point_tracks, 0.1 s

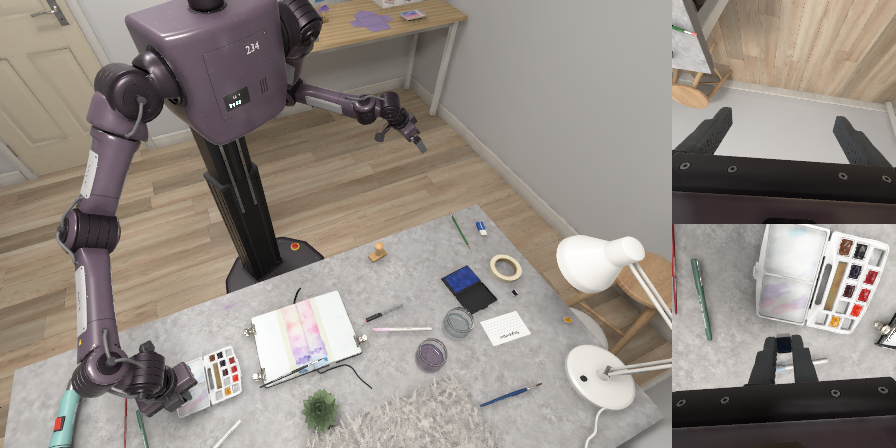R -370 420 826, 0 63 78, 77 -49 40, 16. L 279 -301 1237, 54 32 78, -44 -68 58, 110. Base. Camera 1776, -1 -61 -79
0: (161.6, 384.9, 0.733)
1: (174.1, 403.2, 0.819)
2: (188.3, 392.8, 0.834)
10: (399.5, 120.7, 1.144)
11: (402.5, 129.8, 1.275)
12: (423.1, 149.3, 1.199)
base: (0.000, 0.000, 0.000)

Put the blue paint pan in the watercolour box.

0: (175.4, 378.6, 0.756)
1: (185.0, 399.4, 0.838)
2: (197.5, 391.7, 0.850)
10: (399.4, 120.7, 1.143)
11: (402.4, 129.8, 1.275)
12: (423.1, 149.3, 1.199)
